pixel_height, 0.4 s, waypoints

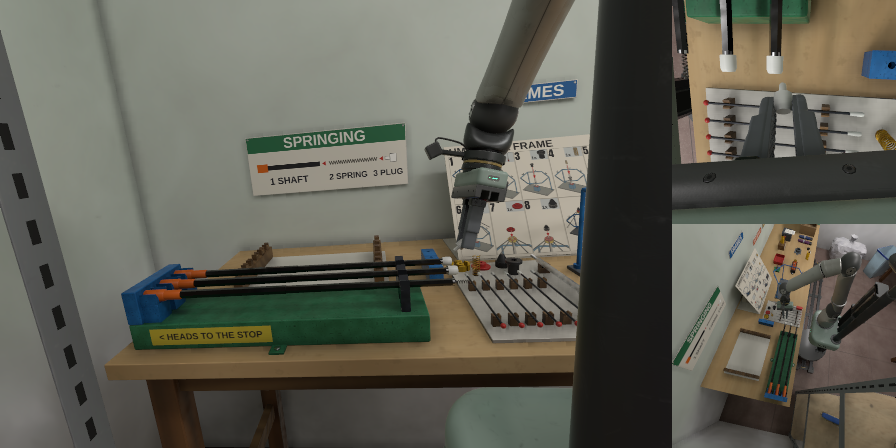R 210 183 583, -27 95 -16, -2 16 99, 13. Camera 289, -2 22 98, 100 9 0

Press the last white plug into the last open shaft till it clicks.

R488254105478526547487
